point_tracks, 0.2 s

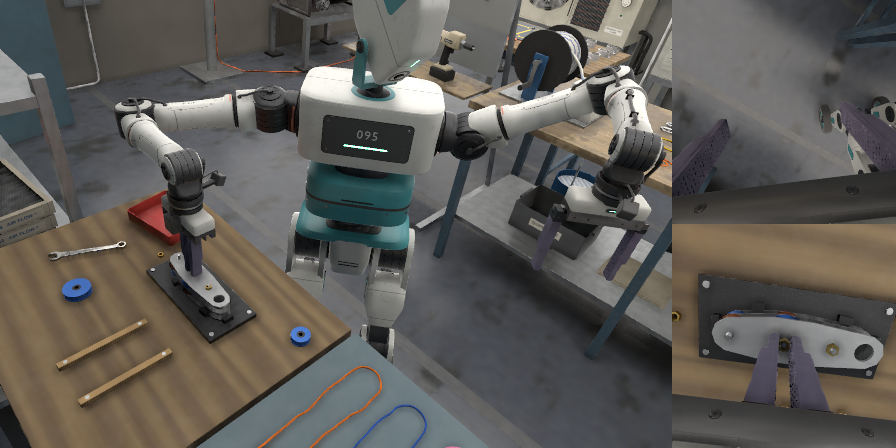R -314 96 1092, -9 79 61, 69 49 -53, 12. L 458 83 954, -9 79 61, -99 -14 3, 128. Base. Camera 845, 9 -79 -61
0: (187.9, 223.5, 1.018)
1: (188.7, 262.4, 1.100)
2: (196.5, 270.2, 1.083)
10: (598.4, 216.6, 0.881)
11: (533.9, 260.5, 0.956)
12: (610.9, 271.6, 0.952)
base: (0.000, 0.000, 0.000)

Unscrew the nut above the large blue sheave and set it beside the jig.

0: (187.9, 223.6, 1.018)
1: (188.7, 264.9, 1.094)
2: (196.5, 267.7, 1.089)
10: (598.4, 216.6, 0.881)
11: (534.0, 260.5, 0.956)
12: (610.9, 271.6, 0.952)
